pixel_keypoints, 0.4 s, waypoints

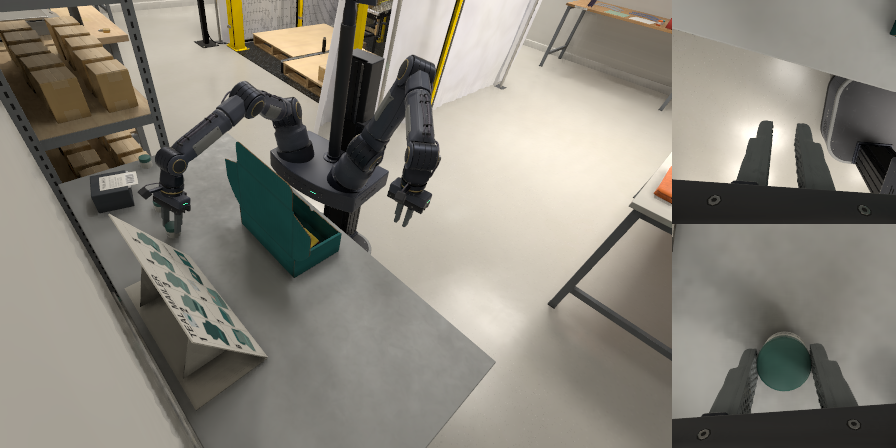R -525 6 1142, -23 84 50, -86 -41 30, 41. L 194 -11 1059, -10 72 69, -79 -48 38, 18. Base. Camera 885, 10 -72 -69

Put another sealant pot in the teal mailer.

R336430475342487478330476476 L574446500 B500500500
